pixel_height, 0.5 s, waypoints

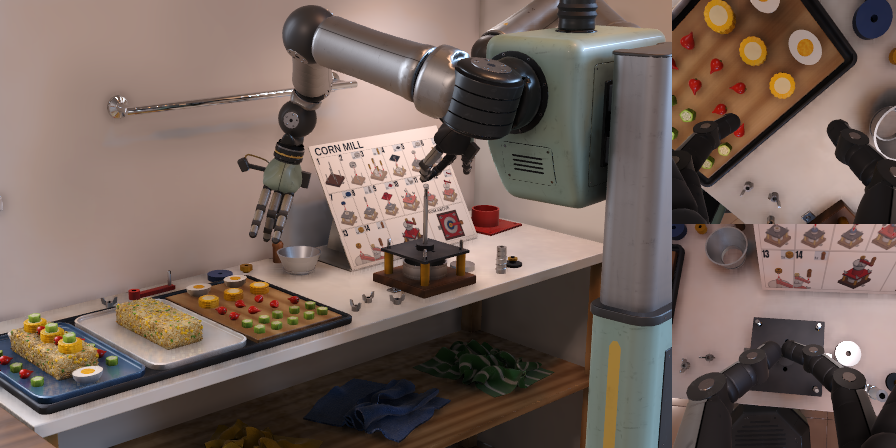R 197 507 2298, -44 80 40, 67 0 74, 0, tips 0 -11 145, 23 103 129, 0 6 146, -23 103 129. L -134 593 2188, -24 97 3, 9 -1 100, 73, tips 0 46 145, 23 -102 129, 0 -45 146, -23 -103 129. Base. Camera 748, 0 26 97, 100 0 0

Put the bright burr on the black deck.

R448171234468521470537t500482500i500500500m500522500r500500500 L270226156501499500501i500500500m500500500r500500499
